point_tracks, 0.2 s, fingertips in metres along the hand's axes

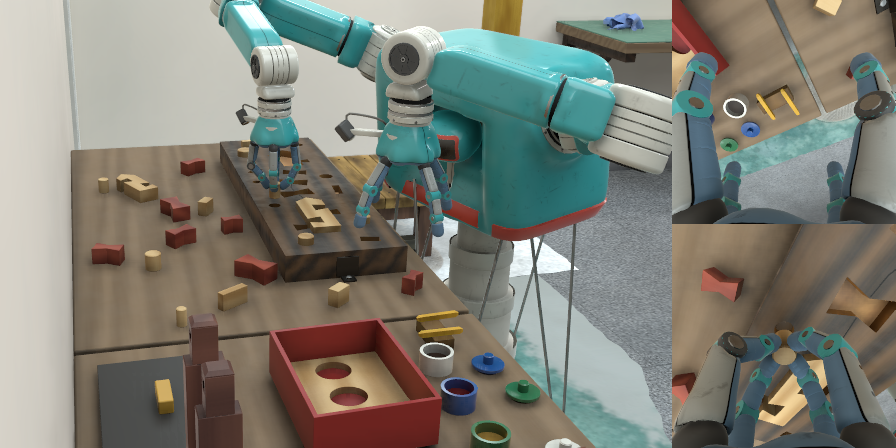R -111 -74 1607, -2 93 36, 100 2 2, 13, tips 0 -13 122, 13 0 123, 0 14 122, -13 0 123. L 94 -17 1216, -3 93 36, -53 -32 78, 126, tips 0 73 123, 73 0 123, 0 -73 123, -73 0 123. Base. Camera 599, 3 -93 -36
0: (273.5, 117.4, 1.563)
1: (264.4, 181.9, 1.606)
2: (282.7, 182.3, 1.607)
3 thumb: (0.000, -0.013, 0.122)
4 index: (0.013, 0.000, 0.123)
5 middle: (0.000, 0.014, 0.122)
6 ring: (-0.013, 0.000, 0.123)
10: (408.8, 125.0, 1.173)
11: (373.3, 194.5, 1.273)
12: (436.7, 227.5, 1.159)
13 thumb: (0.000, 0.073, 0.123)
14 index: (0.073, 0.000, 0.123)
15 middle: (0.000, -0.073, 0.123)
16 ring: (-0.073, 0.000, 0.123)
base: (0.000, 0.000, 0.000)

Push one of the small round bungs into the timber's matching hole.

0: (273.2, 125.1, 1.568)
1: (267.7, 189.3, 1.611)
2: (279.0, 189.5, 1.611)
3 thumb: (0.000, 0.017, 0.097)
4 index: (-0.028, 0.000, 0.082)
5 middle: (0.000, -0.026, 0.083)
6 ring: (0.028, 0.000, 0.082)
10: (408.5, 125.1, 1.173)
11: (373.1, 194.6, 1.273)
12: (436.5, 227.6, 1.159)
